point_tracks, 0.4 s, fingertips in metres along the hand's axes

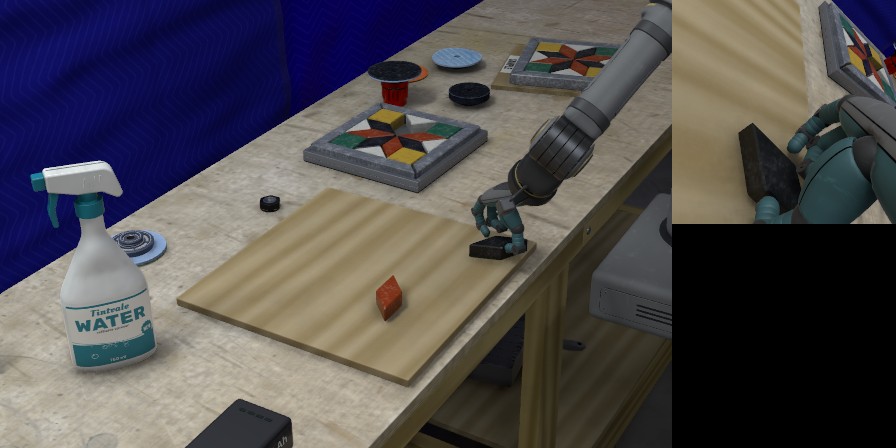R 225 30 1513, 4 87 49, -49 -41 77, 26, tips 13 12 90, 13 66 92, 5 36 62. Base. Camera 802, -4 -87 -49
0: (499.1, 167.2, 1.455)
1: (506.4, 251.4, 1.495)
2: (486.7, 237.5, 1.531)
3 thumb: (0.013, 0.012, 0.090)
4 index: (0.013, 0.066, 0.092)
5 middle: (0.005, 0.036, 0.062)
base: (0.000, 0.000, 0.000)

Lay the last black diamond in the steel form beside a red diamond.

0: (499.1, 167.0, 1.455)
1: (504.5, 250.0, 1.498)
2: (488.3, 238.6, 1.528)
3 thumb: (0.014, 0.017, 0.090)
4 index: (0.014, 0.058, 0.092)
5 middle: (0.005, 0.036, 0.063)
